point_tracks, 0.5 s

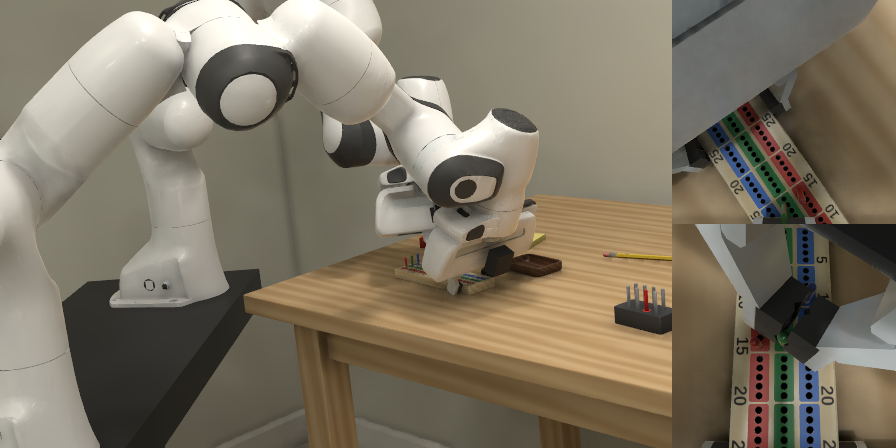R 209 85 1724, -15 82 55, 80 -23 56, 55. L 168 44 1773, 12 99 -12, -99 12 0, 3. Camera 501, -11 -97 -22
0: (488.2, 213.9, 1.658)
1: (452.9, 284.8, 1.703)
2: (488.3, 272.4, 1.745)
10: (431.8, 176.2, 1.787)
11: (434.2, 251.4, 1.773)
12: (448.6, 249.7, 1.773)

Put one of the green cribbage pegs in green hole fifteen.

0: (487.1, 220.9, 1.660)
1: (453.8, 290.5, 1.707)
2: (484.4, 279.8, 1.743)
10: (432.5, 186.4, 1.791)
11: (435.9, 261.4, 1.777)
12: (448.6, 259.9, 1.777)
